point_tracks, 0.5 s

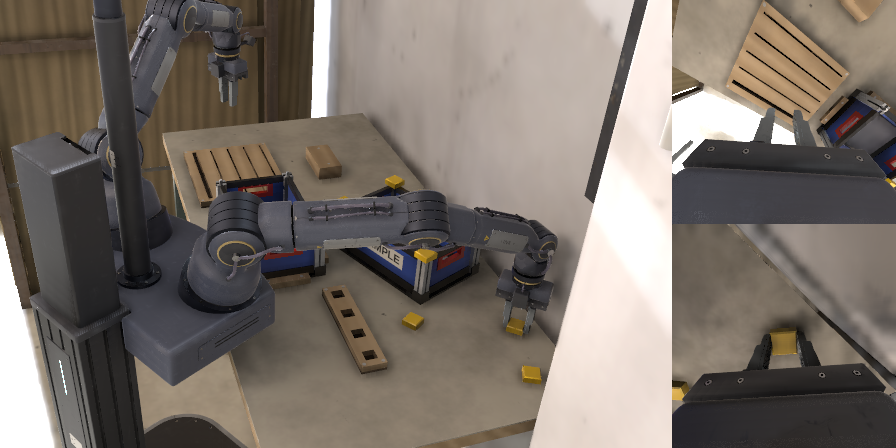R 401 221 1699, -5 84 54, 90 27 -33, 35. L -292 -340 2091, -4 84 54, 73 40 -55, 26. Base. Camera 1086, 4 -84 -54
0: (525.7, 279.6, 1.634)
1: (503.6, 319.0, 1.708)
2: (528.2, 326.8, 1.690)
10: (226.4, 56.3, 2.026)
11: (233.4, 100.9, 2.079)
12: (222.4, 95.7, 2.104)
base: (0.000, 0.000, 0.000)

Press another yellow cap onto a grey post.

0: (518.2, 240.8, 1.606)
1: (504.0, 284.8, 1.674)
2: (513.0, 287.3, 1.668)
10: (226.4, 56.2, 2.026)
11: (233.4, 100.9, 2.078)
12: (222.4, 95.7, 2.104)
